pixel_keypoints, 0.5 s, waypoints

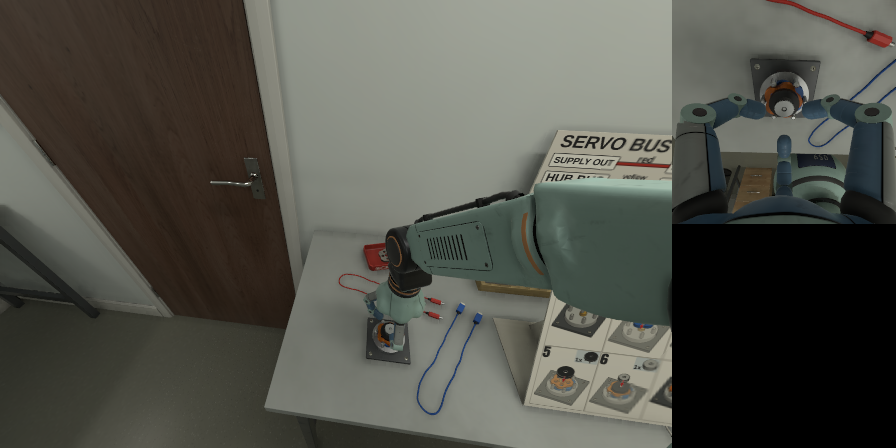R 124 225 578, -1 75 66, 81 39 -44, 45, tips 0 -30 133, 26 15 132, -26 16 132. Base. Camera 625, 0 -75 -66

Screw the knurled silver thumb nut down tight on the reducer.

R570569403544610421576639412t500500500i500500500m500501500 B499500500
